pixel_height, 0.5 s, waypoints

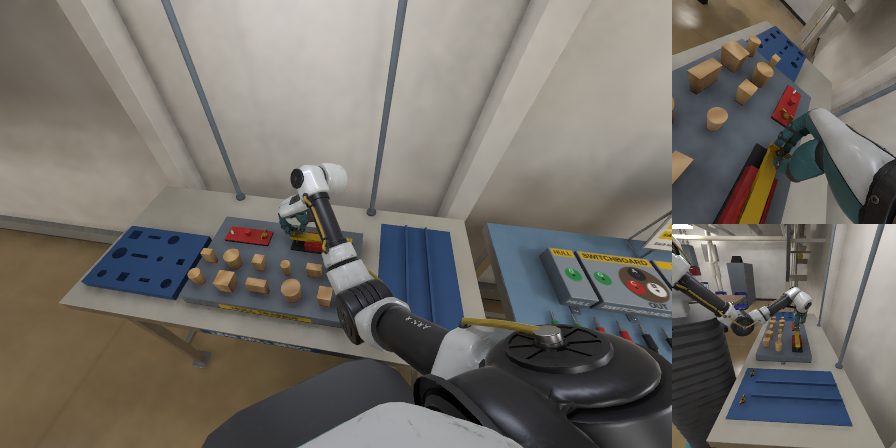R -122 590 490, 1 100 0, -99 1 16, 10, tips 14 33 124, 24 59 126, 6 57 125, -10 43 56, -22 42 51. Base. Head -23 49. Camera 672, 0 75 66, 100 0 0

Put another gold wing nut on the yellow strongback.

R295230080500500500510t500494500i500506500m500506500r500500500l500500500 B500500500 E501500
